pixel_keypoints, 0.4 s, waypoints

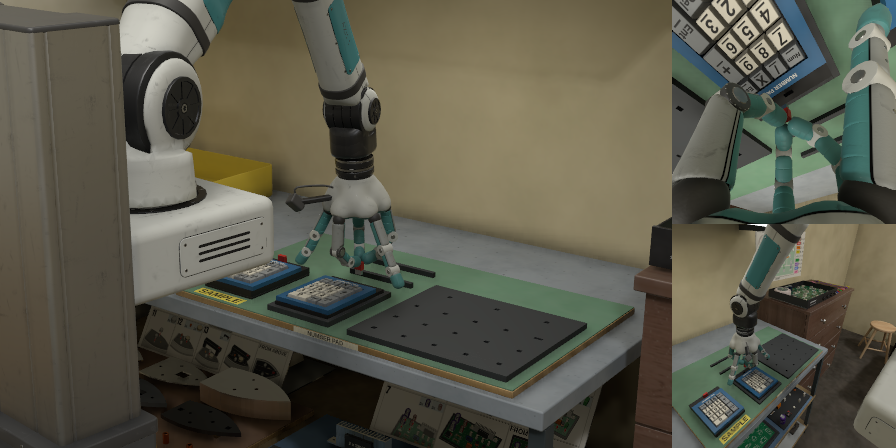R 38 63 1773, 6 94 35, 61 -31 73, 6, tips 0 -10 132, 95 -31 143, 7 9 133, -7 9 133, -96 -31 143. Base. Camera 640, 0 -96 -29

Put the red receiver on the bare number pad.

R514456504514565505521559503t500505497i505499496m496496495r504496495l496499497 B500500500
